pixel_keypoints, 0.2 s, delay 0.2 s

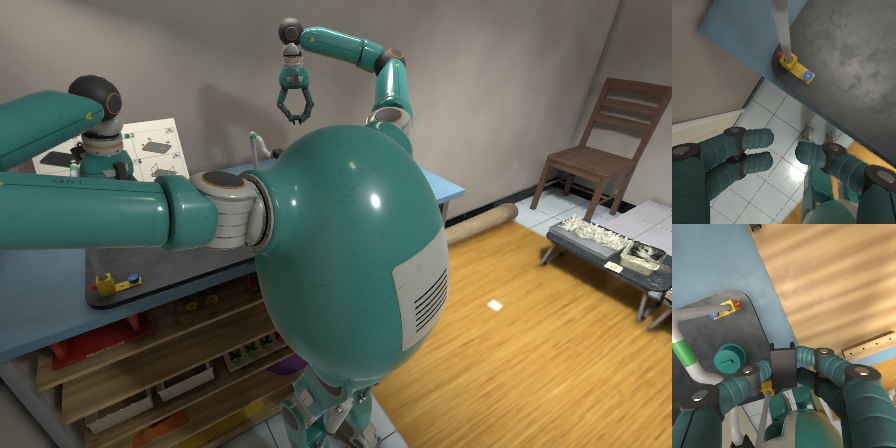R -124 -336 1126, 1 85 53, 97 -13 20, 18, tips 0 -18 144, 12 17 146, -12 17 146. L -433 -8 706, -18 83 52, 46 -40 79, 18, tips 0 18 129, 12 -17 131, -12 -17 131. Base. Camera 1466, -1 -84 -54

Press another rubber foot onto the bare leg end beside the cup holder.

R457279500456340501464338499t500529485i500476489m500477489 L272409500290487500272498500t500500500i500500500m500501500 B499477614
